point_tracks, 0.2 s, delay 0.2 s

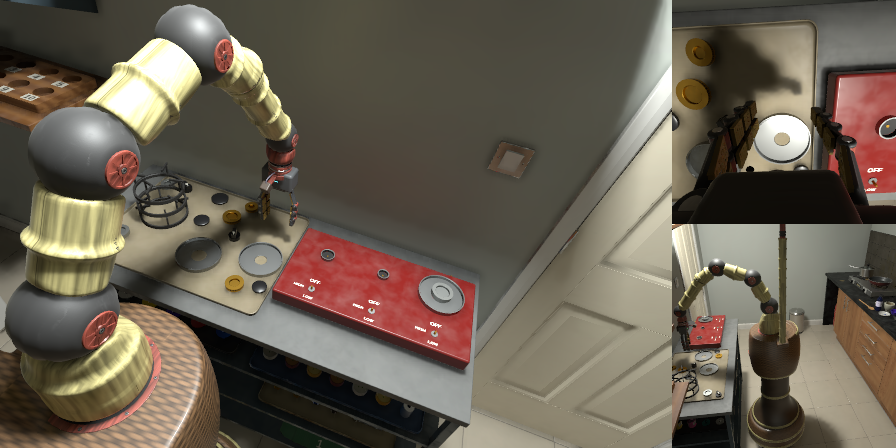R -174 -25 1169, -13 72 68, 94 31 -15, 75. Base. Camera 912, 14 -72 -68
0: (278.7, 183.7, 1.087)
1: (263.4, 209.9, 1.176)
2: (292.1, 219.7, 1.161)
base: (0.000, 0.000, 0.000)

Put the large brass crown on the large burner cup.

0: (246.1, 172.4, 1.114)
1: (233.3, 198.7, 1.204)
2: (260.9, 208.2, 1.190)
